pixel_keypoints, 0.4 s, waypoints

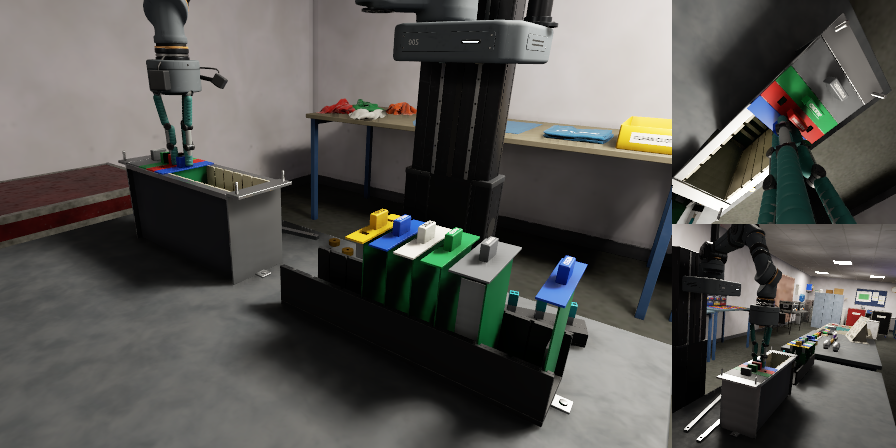R -328 -142 926, -2 93 36, -79 -24 57, 19. Base. Camera 408, 2 -93 -36

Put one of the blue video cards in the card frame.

R343314498351400504347398492 B500500500
